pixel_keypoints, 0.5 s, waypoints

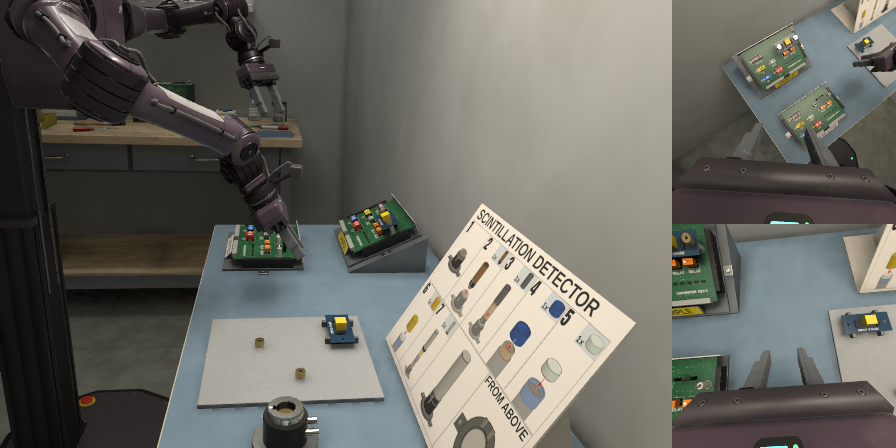R -80 51 1138, 50 80 34, 12 32 -94, 38. L -172 -307 1459, 38 92 2, -55 24 -80, 60. Base. Camera 1321, 4 -95 -32

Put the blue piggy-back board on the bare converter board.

R464537350496603360501625352 L418265500 B500500500
